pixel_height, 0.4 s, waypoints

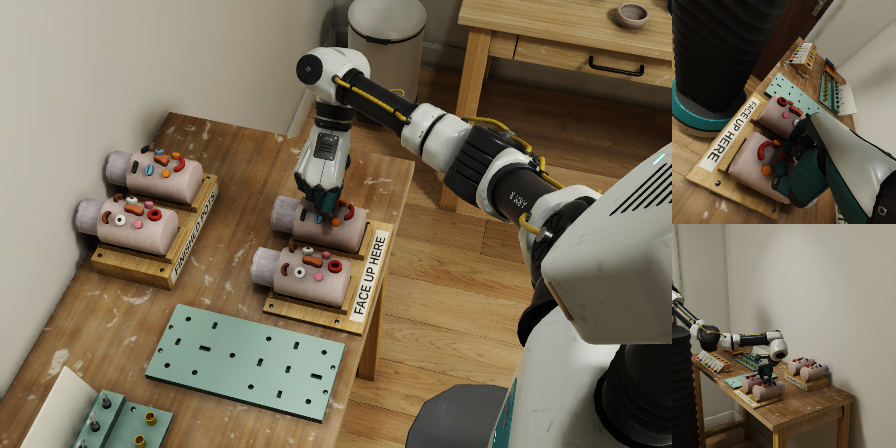R 1 1010 840, 0 100 -3, -28 -3 -96, 5, tips 17 33 106, 18 61 108, 7 45 64, -10 42 57, -22 41 52. Base. Camera 1107, 1 78 62, 100 -1 0

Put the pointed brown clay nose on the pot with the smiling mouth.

R330208089500500501495t500503499i500496498m500500500r500500500l501499501 B500500500
